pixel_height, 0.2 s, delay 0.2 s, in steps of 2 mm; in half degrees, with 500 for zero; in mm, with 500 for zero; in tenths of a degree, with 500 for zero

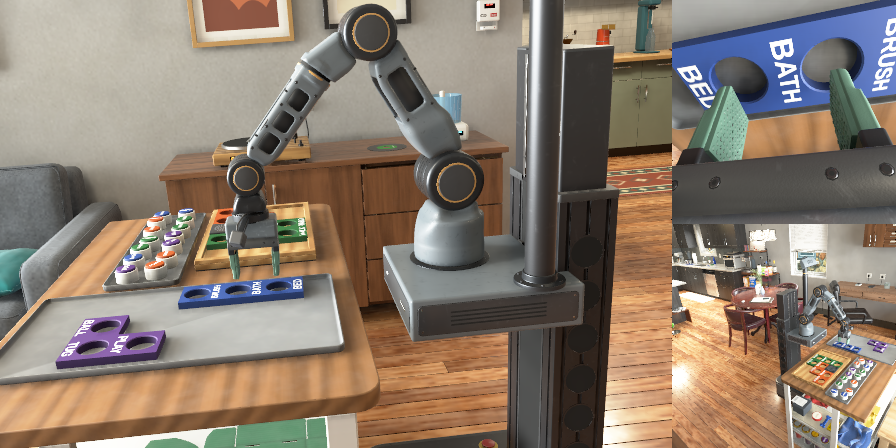R -185 433 1160, 0 100 0, -100 0 -7, 66. Base. Camera 1291, -2 29 96, 100 7 0

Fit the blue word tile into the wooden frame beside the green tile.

R256275421501500500500 B500500500
